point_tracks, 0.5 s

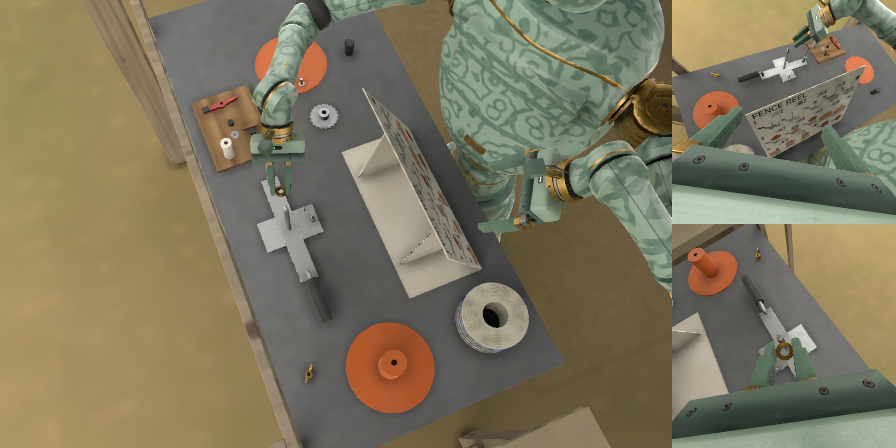R -121 -77 1208, 0 86 51, -100 2 -4, 23. L 272 -49 961, -64 12 76, 25 -90 35, 110. Base. Camera 1276, 2 -36 -93
0: (276.7, 136.3, 1.147)
1: (289.4, 187.6, 1.208)
2: (270.0, 188.1, 1.207)
10: (555.7, 182.5, 0.869)
11: (496.4, 162.7, 0.983)
12: (485.4, 228.6, 0.938)
base: (0.000, 0.000, 0.000)

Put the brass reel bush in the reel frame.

0: (279.4, 139.3, 1.143)
1: (288.1, 190.5, 1.204)
2: (278.9, 191.0, 1.203)
10: (555.8, 182.2, 0.869)
11: (496.4, 162.4, 0.983)
12: (485.4, 228.2, 0.938)
